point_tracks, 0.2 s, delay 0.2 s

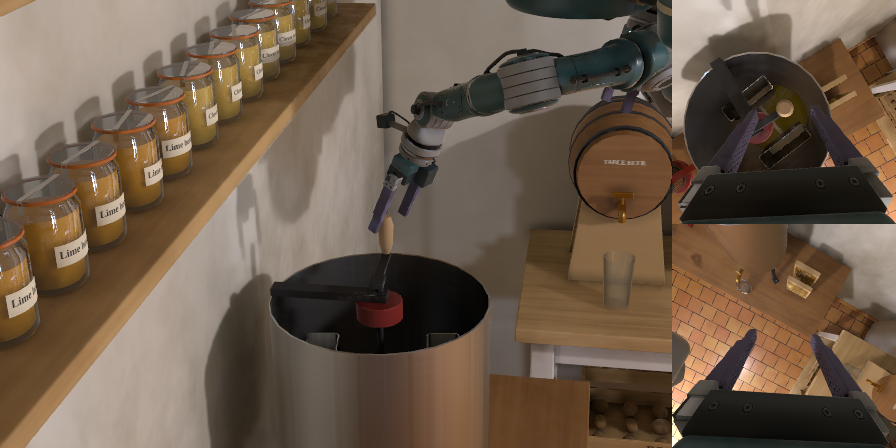R 527 -232 2103, -27 92 29, -18 -35 92, 80. L 94 -13 1946, -29 75 59, 61 -33 72, 78. Camera 2104, -4 -92 -40
0: (638.5, 37.8, 2.067)
1: (627.2, 106.2, 2.057)
2: (605.3, 93.0, 2.149)
10: (412.0, 161.7, 1.875)
11: (405.3, 206.7, 1.981)
12: (372.5, 225.2, 1.911)

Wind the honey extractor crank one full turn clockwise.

10: (424.4, 130.8, 1.836)
11: (417.3, 178.5, 1.943)
12: (383.9, 196.5, 1.872)
